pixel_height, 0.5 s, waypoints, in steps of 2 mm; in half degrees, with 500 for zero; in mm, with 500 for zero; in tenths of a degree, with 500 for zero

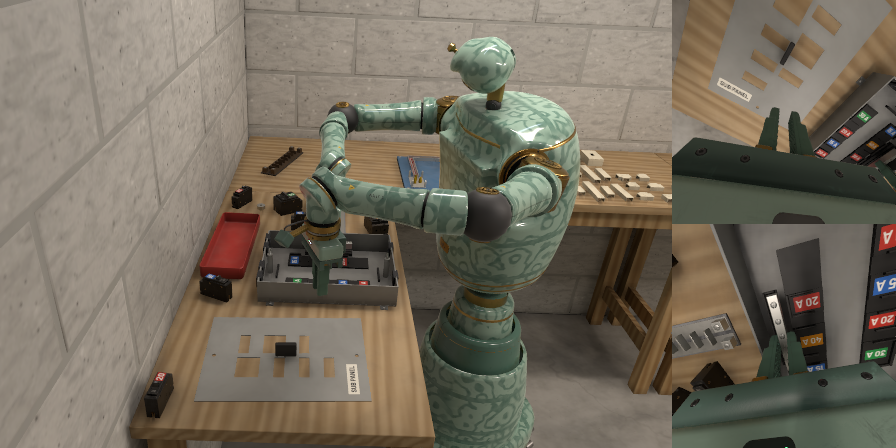R 16 751 1316, 0 100 1, 0 1 -100, 11. L -5 648 948, 0 100 -1, -36 1 93, 15. Base. Camera 1661, 2 47 88, 100 -4 0

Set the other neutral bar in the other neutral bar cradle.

R328243449499500500489 L319285507 B500500500
